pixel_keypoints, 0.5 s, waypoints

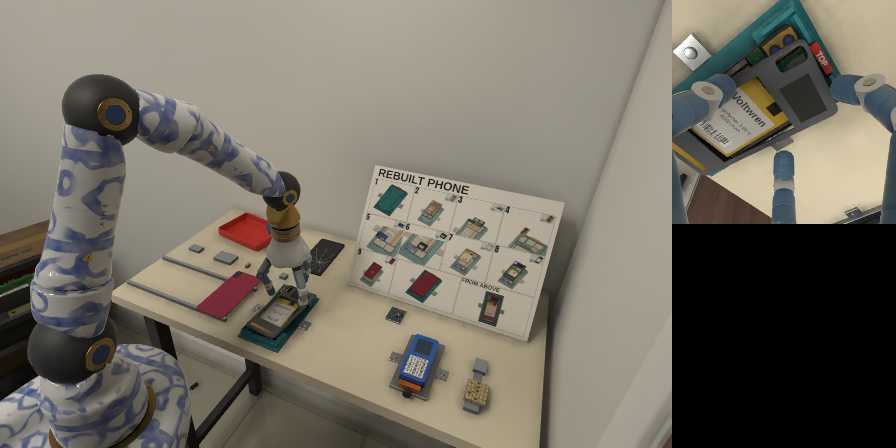R -98 146 939, 3 84 55, 100 -2 -3, 75, tips 0 -46 147, 39 22 147, -39 23 147. Base. Camera 1479, 2 -86 -51

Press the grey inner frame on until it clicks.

R453538501434600502479601503t500496500i504502500m497502500 B500500500
